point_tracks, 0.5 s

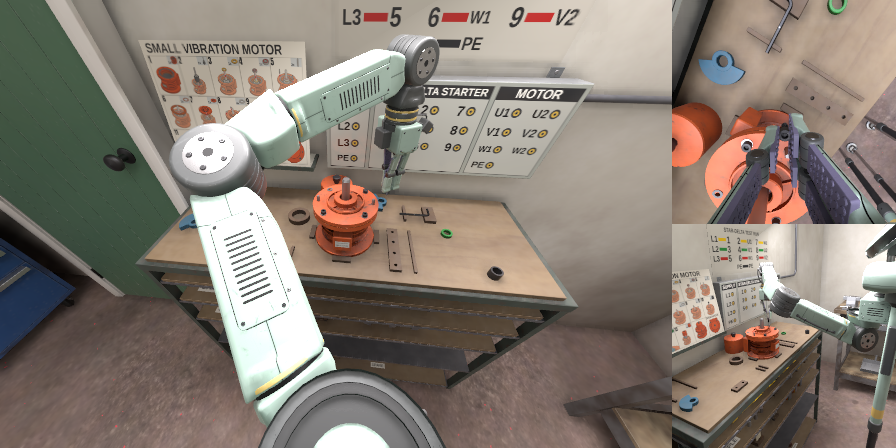R 130 -104 555, 1 73 69, 41 62 -67, 9. Base. Head 9 43. Camera 495, 0 -73 -68
0: (396.4, 132.5, 0.473)
1: (384.3, 178.2, 0.565)
2: (390.9, 184.1, 0.546)
base: (0.000, 0.000, 0.000)
head: (0.153, 0.754)

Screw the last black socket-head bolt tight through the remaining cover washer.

0: (383.4, 97.3, 0.437)
1: (370.3, 153.6, 0.524)
2: (381.6, 156.2, 0.514)
